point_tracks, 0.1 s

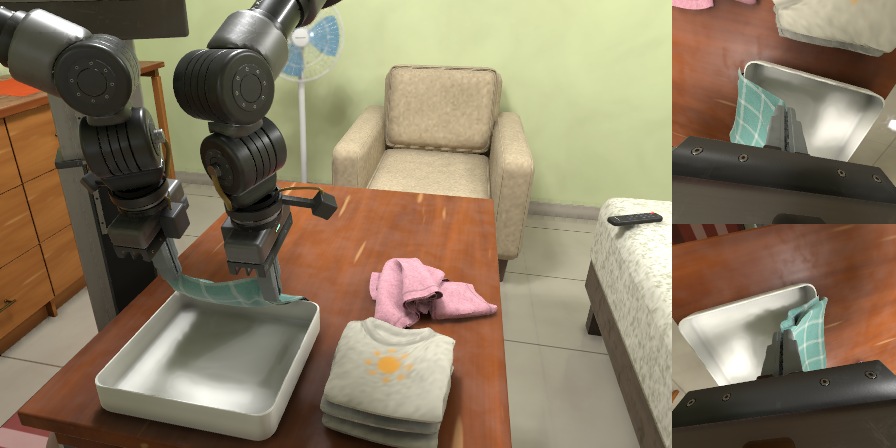R -233 64 733, 6 76 65, 23 -64 73, 2. L -87 89 707, 8 81 59, -23 59 -78, 2. Camera 510, 0 -90 -44
0: (144.0, 201.7, 0.655)
1: (166.0, 274.1, 0.725)
2: (173.0, 263.2, 0.741)
10: (256.3, 216.6, 0.637)
11: (268.3, 294.2, 0.699)
12: (273.6, 283.0, 0.716)

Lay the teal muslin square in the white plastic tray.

0: (140.1, 215.0, 0.650)
1: (162.9, 286.3, 0.721)
2: (169.6, 275.9, 0.736)
10: (252.8, 228.6, 0.634)
11: (266.3, 305.7, 0.695)
12: (271.1, 295.4, 0.711)
